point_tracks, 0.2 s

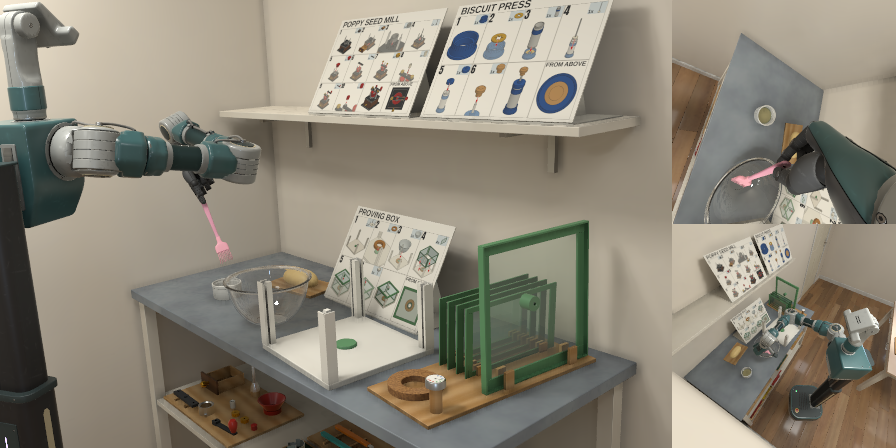R -380 -67 1981, 44 89 -14, -10 20 98, 0, tips 16 38 124, 16 53 125, 7 45 63, -10 43 56, -22 41 51. Base. Camera 710, -5 -97 -23
0: (185.1, 162.7, 1.998)
1: (201.7, 198.7, 1.972)
2: (202.4, 200.4, 1.991)
3: (0.016, 0.038, 0.124)
4: (0.016, 0.053, 0.125)
5: (0.007, 0.045, 0.063)
6: (-0.010, 0.043, 0.056)
7: (-0.022, 0.041, 0.051)
base: (0.000, 0.000, 0.000)

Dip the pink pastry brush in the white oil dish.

0: (186.1, 162.3, 1.998)
1: (202.1, 199.3, 1.976)
2: (202.9, 200.5, 1.996)
3: (0.018, 0.051, 0.119)
4: (0.018, 0.045, 0.122)
5: (0.007, 0.044, 0.063)
7: (-0.021, 0.041, 0.052)
